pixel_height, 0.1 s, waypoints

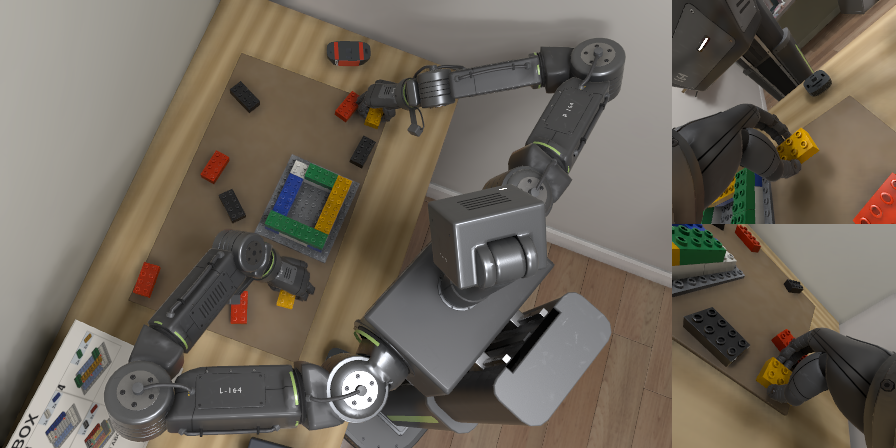R 213 1318 630, 0 100 0, -94 0 35, 27, tips 12 18 104, 20 57 105, 5 58 105, -9 36 47, -19 36 43. L 34 1270 228, 0 100 0, -97 0 24, 27, tips 13 -18 104, 20 -58 105, 6 -58 105, -8 -33 49, -18 -33 44. Base. Camera 1346, 9 96 27, 100 -10 0

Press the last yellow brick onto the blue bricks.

R373114028499499500486t501515497i499492498m499493498r501499501l500500500 L288213097500516500485t501486497i499508498m499507497r499499499l500499499 B500500500
